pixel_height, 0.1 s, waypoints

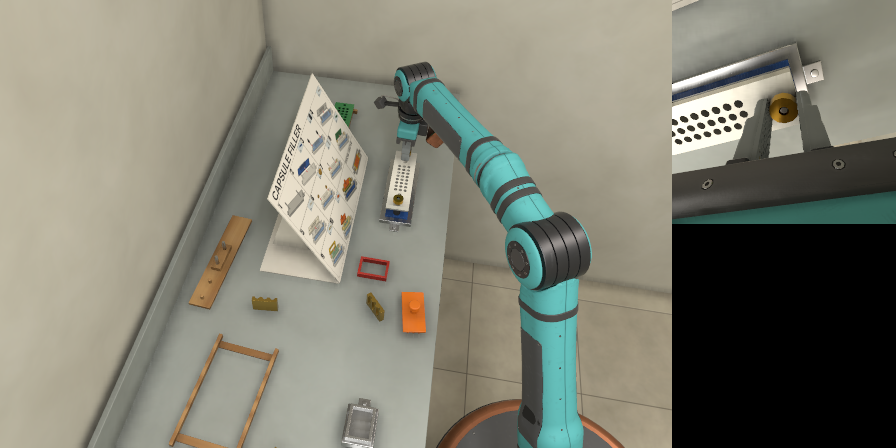R 191 1115 1166, 0 100 0, 26 0 97, 25. Base. Camera 1185, 0 77 64, 100 -1 0

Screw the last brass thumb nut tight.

R406151070500501500488 B500501500
